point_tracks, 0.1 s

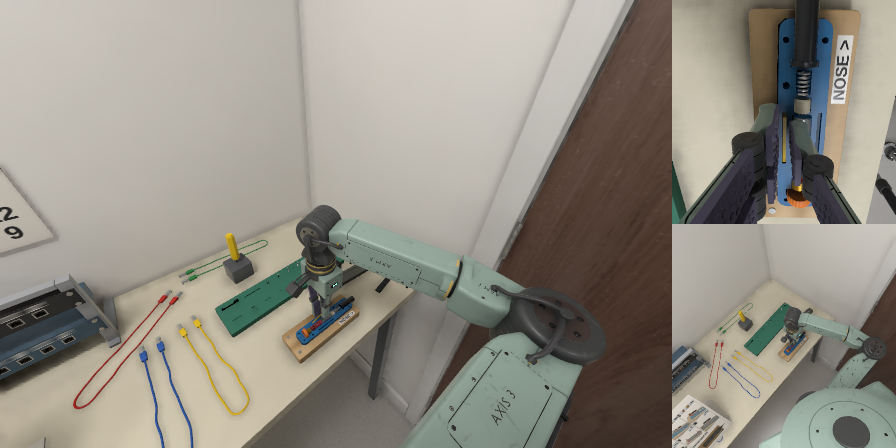R -33 209 609, -1 82 57, 67 43 -61, 8. Base. Camera 567, 0 -82 -57
0: (320.4, 273.3, 0.541)
1: (318.2, 304.1, 0.618)
2: (325.4, 311.2, 0.601)
base: (0.000, 0.000, 0.000)

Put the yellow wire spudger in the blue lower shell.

0: (320.4, 271.7, 0.538)
1: (317.0, 301.7, 0.618)
2: (326.6, 311.3, 0.595)
